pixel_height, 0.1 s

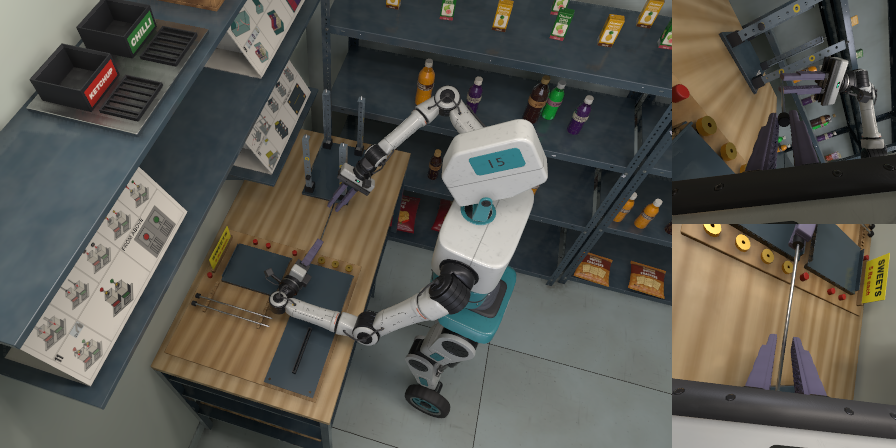R -18 1606 1139, -55 80 -23, -83 -50 24, 22. L -74 1613 977, 48 5 88, 25 -97 -8, 17. Base. Camera 1727, -1 83 55, 100 1 0

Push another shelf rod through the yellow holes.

R334204125500500500500 L317243114500500500483 B500500500
